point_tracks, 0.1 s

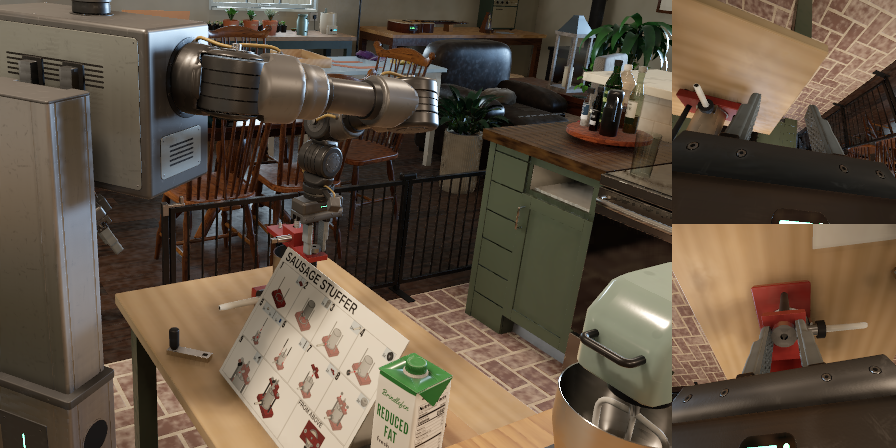R -49 53 1642, -7 93 36, -78 17 -60, 29. L -520 44 1678, 34 72 60, -60 -32 73, 56. Base. Camera 852, 7 -93 -36
0: (316.8, 196.2, 1.599)
1: (322.1, 244.1, 1.657)
2: (305.0, 248.3, 1.627)
10: (82.1, 203.7, 1.606)
11: (104.5, 236.5, 1.706)
12: (116.8, 247.6, 1.651)
base: (0.000, 0.000, 0.000)

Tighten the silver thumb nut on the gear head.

0: (316.2, 196.0, 1.601)
1: (317.4, 246.0, 1.645)
2: (308.4, 246.0, 1.641)
10: (82.1, 203.7, 1.607)
11: (104.5, 236.5, 1.706)
12: (116.8, 247.6, 1.651)
